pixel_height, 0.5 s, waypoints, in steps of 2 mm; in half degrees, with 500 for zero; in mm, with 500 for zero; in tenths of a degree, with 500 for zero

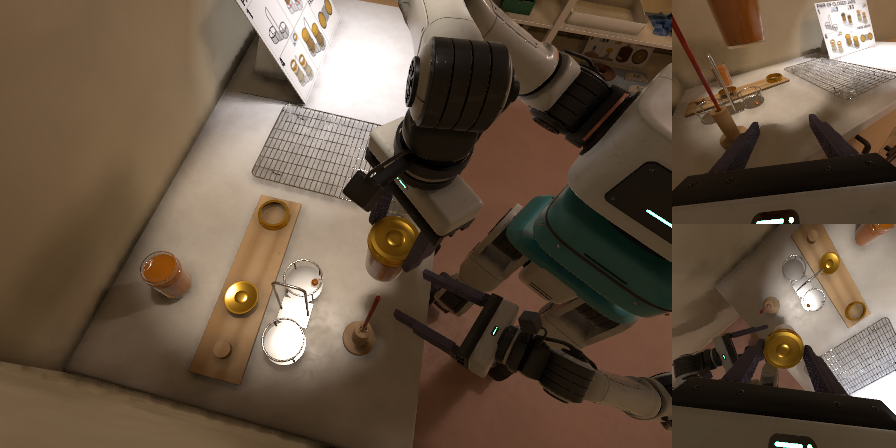R 97 434 217, 0 100 1, -51 0 86, 72. L 177 654 204, -72 37 58, 63 0 78, 92. Base. Camera 1621, 3 88 48, 100 -4 0

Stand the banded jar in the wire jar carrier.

R332248603500489500492 L415295484500500500500 B500500500
